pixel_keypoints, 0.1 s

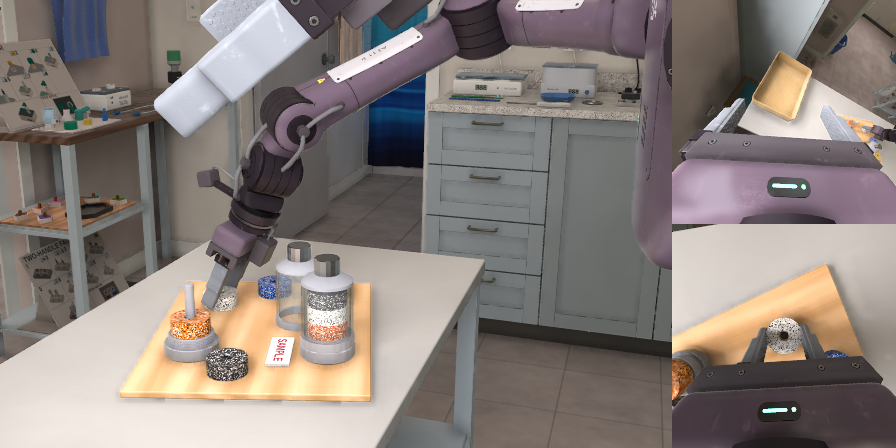R -168 99 1218, -40 83 40, 37 -25 89, 46. L -61 -82 411, -76 55 35, 2 -51 86, 110. Base. Camera 463, 0 -96 -28

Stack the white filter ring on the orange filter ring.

R413497499374609502395589497 L566082500 B500500500
